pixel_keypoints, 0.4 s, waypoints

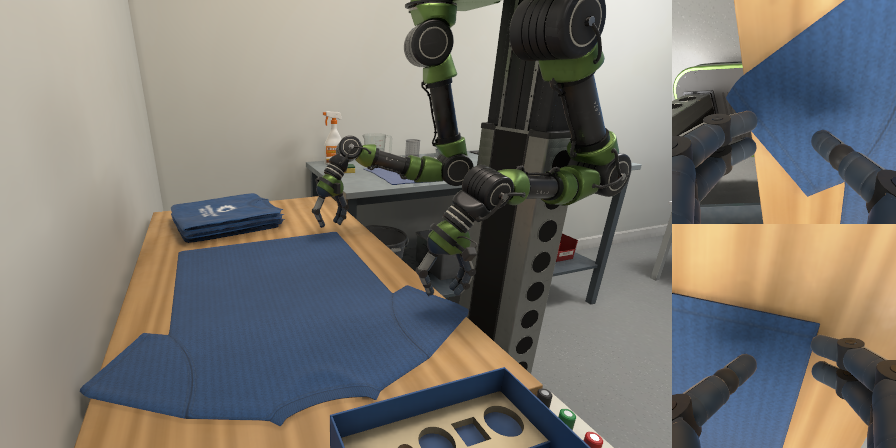R -19 -10 1242, 0 94 35, 81 -20 55, 42, tips 0 -30 145, 12 29 147, -12 29 147. L 235 139 843, 0 94 35, -98 6 -18, 42, tips 0 30 146, 12 -29 146, -12 -29 146. Base. Camera 1284, 0 -94 -35

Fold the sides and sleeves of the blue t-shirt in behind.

R492457508483514505502507509t500499500i500500500m500500500 L609543512589619511619614512t500500500i500500500m500500500 B500500500
